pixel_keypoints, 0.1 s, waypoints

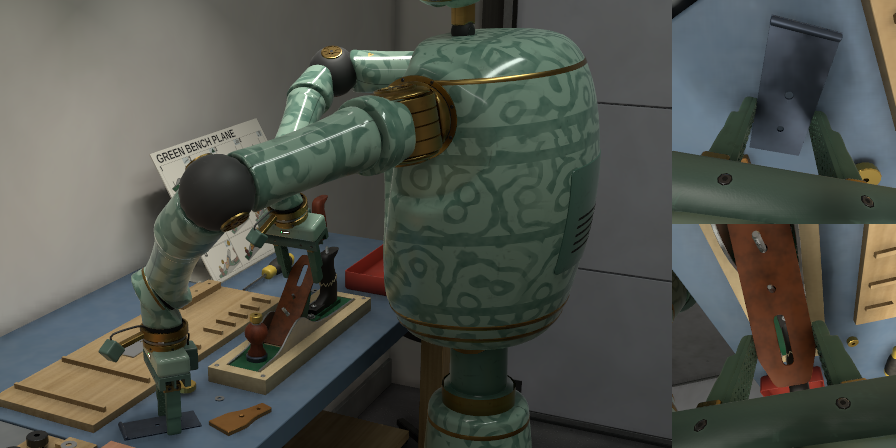R -60 86 1773, 15 81 57, -89 -14 43, 50. L -251 290 1500, 0 95 31, -38 -29 88, 49. Base. Camera 1616, 0 -95 -30

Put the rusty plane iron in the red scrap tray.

R454489500481575501451567499 L330677500328768503340805497 B500499500
